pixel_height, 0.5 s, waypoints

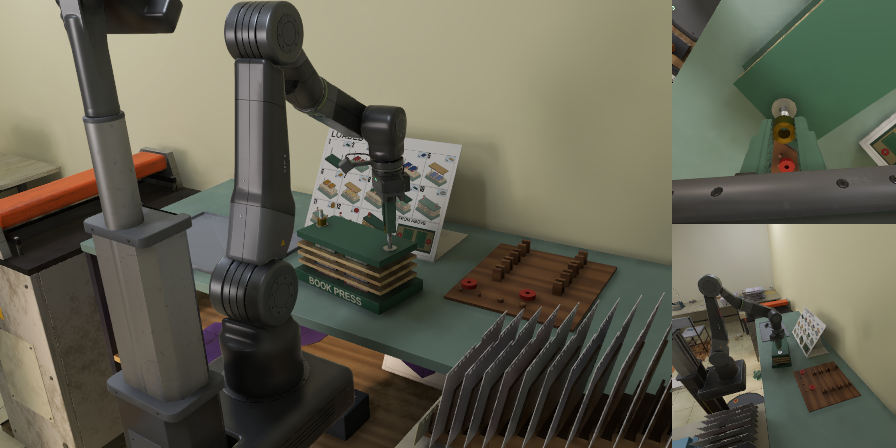R 78 578 1357, 0 100 0, -15 0 99, 20. Base. Camera 760, -3 39 92, 100 7 0

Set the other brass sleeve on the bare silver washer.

R388230170500500500480 B500500500
